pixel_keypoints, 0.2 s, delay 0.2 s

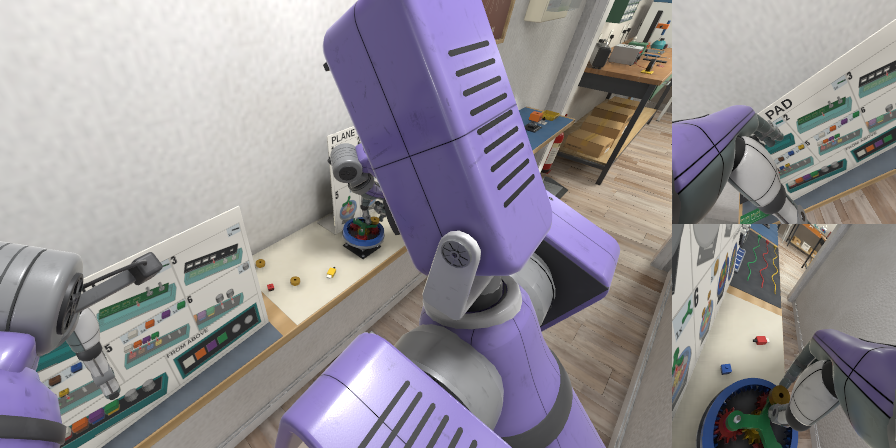R 107 -15 957, -3 80 61, 92 -21 33, 12, tips 15 28 124, 15 65 126, 7 45 62, -10 43 56. L -286 151 401, -3 79 61, 76 41 -50, 96, tips 15 12 123, 21 -106 124, 4 -106 125, -13 -107 122. Base. Camera 1544, 3 -80 -61

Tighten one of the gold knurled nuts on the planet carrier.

R542434501535495492541485510t500496500i500504500m500500500r501499500 L202586500 B500500500
